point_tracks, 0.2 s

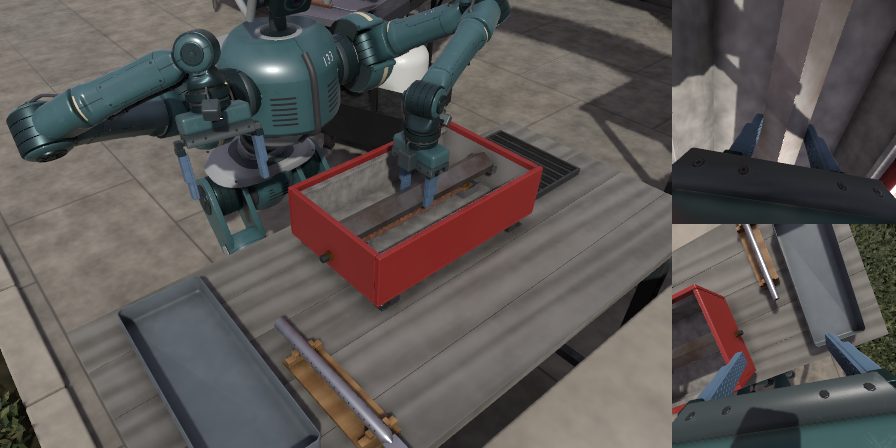R -175 -72 956, 17 91 38, -88 31 -35, 110. L 165 -63 1185, 1 78 63, 61 49 -62, 56. Base. Camera 799, -2 -78 -62
0: (210.6, 107.9, 0.910)
1: (265.2, 168.7, 0.979)
2: (190.4, 191.0, 0.933)
10: (420.2, 141.0, 1.109)
11: (428.8, 200.7, 1.161)
12: (402.8, 183.8, 1.208)
base: (0.000, 0.000, 0.000)

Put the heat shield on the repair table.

10: (420.6, 136.5, 1.103)
11: (427.5, 195.5, 1.158)
12: (404.8, 180.9, 1.199)
